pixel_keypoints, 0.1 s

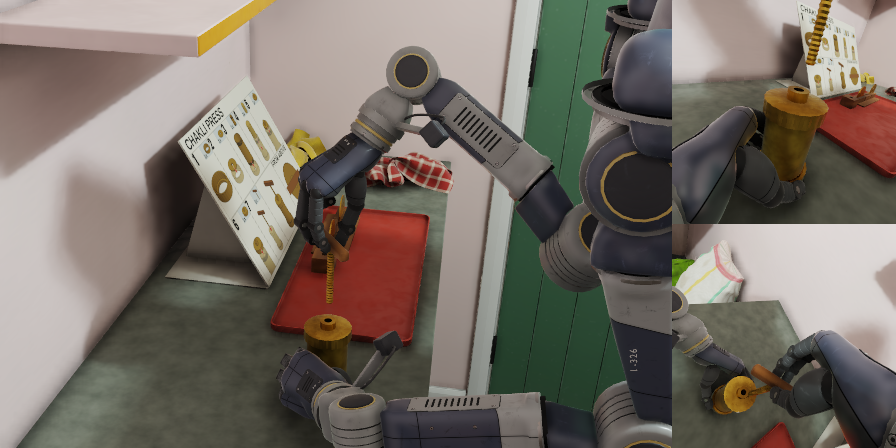R -7 20 1032, -5 89 46, -90 16 -41, 9, tips 16 34 124, 24 58 125, 7 58 125, -10 43 56, -22 42 51. L -9 218 1123, 25 23 94, 83 45 -33, 55, tips 16 -12 125, 20 -82 125, 5 -82 125, -13 -82 122, -27 -80 109. Base. Camera 1511, 3 -90 -44

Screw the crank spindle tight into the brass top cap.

R499414501501535499487540502t501516494i499491497m499491496r500500500l500500500 L469718500510741502475709498t500469493i500516498m498508499r501505500l500500500
